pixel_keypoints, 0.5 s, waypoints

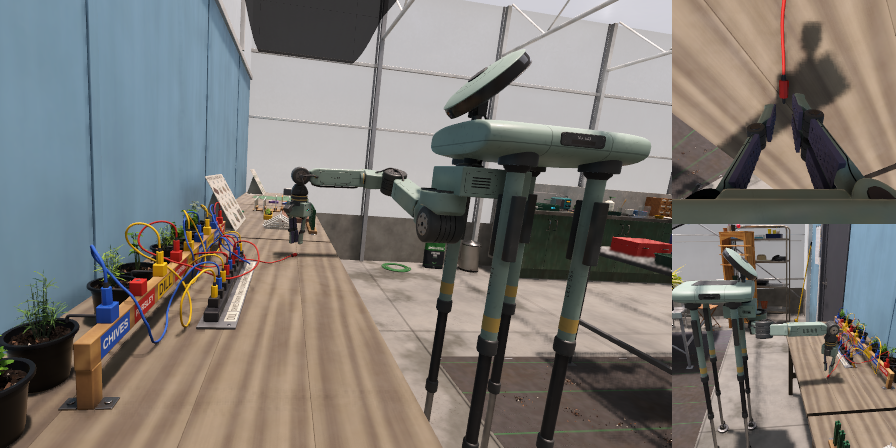R -152 59 1344, -7 98 18, -87 -15 47, 19. Base. Camera 1174, 8 -98 -16

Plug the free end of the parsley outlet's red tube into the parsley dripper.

R457496487460542488451539488 B500500500
